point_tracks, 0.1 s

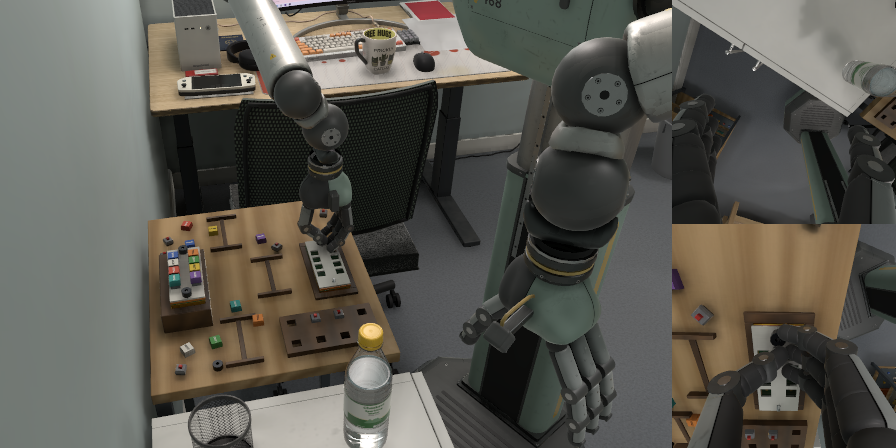R -20 26 1247, -1 80 60, 95 -18 26, 0, tips 0 -5 143, 23 4 146, 0 8 148, -23 3 145. L 196 153 688, -1 80 60, -65 -46 60, 126, tips 0 76 145, 23 -74 147, 0 -74 147, -23 -74 147. Camera 1629, 1 -80 -60
0: (324.2, 183.3, 1.175)
1: (319.0, 238.1, 1.244)
2: (329.3, 236.0, 1.250)
3: (0.000, -0.005, 0.143)
4: (0.023, 0.004, 0.146)
5: (0.000, 0.008, 0.148)
6: (-0.023, 0.003, 0.145)
10: (550.1, 285.5, 0.616)
11: (471.4, 332.4, 0.732)
12: (589.6, 417.4, 0.644)
13: (0.000, 0.076, 0.145)
14: (0.023, -0.074, 0.147)
15: (0.000, -0.074, 0.147)
16: (-0.023, -0.074, 0.147)

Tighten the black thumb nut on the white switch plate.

0: (322.6, 183.0, 1.178)
1: (317.5, 237.5, 1.248)
2: (327.9, 235.8, 1.252)
3: (0.000, -0.001, 0.141)
4: (0.023, 0.001, 0.144)
5: (0.000, -0.001, 0.145)
6: (-0.023, 0.002, 0.144)
10: (549.8, 284.8, 0.616)
11: (471.1, 331.9, 0.732)
12: (589.2, 416.7, 0.645)
